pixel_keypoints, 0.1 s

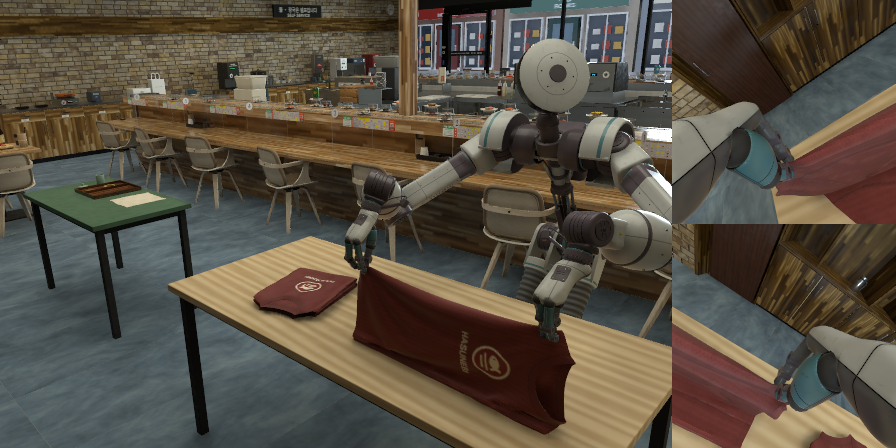R 83 128 1729, 8 94 34, -71 29 -64, 0, tips 23 50 153, 31 67 155, 4 58 153. L 494 248 1308, 7 94 34, 72 -28 63, 0, tips 22 -45 154, 31 -63 155, 6 -65 154. Base. Camera 909, -4 -95 -30

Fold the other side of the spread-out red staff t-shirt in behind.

R524507501t504536483i498474487m503491495 L714589502714655503708662500t504458481i497528487m501511494 B500500500
